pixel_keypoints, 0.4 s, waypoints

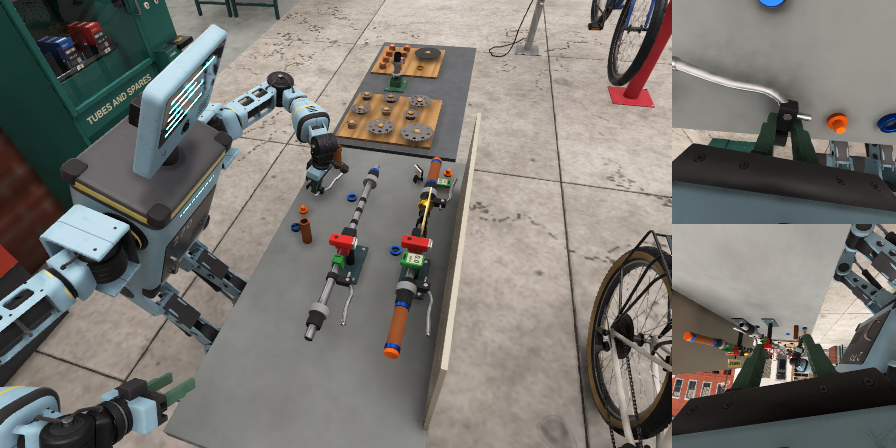R -315 314 778, 43 -10 90, -90 -1 43, 52. L -72 -134 1443, -16 60 79, -46 66 -60, 21. Base. Camera 987, -6 -69 -72

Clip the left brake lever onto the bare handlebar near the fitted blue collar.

R286783500 L503391382497432397499426389
